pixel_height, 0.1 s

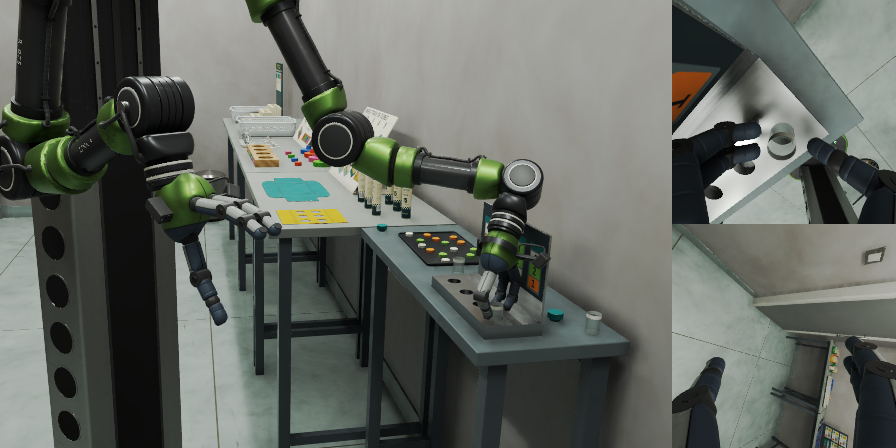R -106 254 731, 65 54 -54, 42 -84 -34, 126, tips 0 -75 146, 12 74 147, -12 74 147. L 296 451 1106, 0 100 0, -60 0 -80, 44, tips 0 31 129, 12 -30 131, -12 -30 130. Base. Camera 484, 1 26 97, 100 -3 0

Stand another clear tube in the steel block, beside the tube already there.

R238271230i500500500m500500500 L493300055500500500501t500500500i500499500m500499500 B500500500
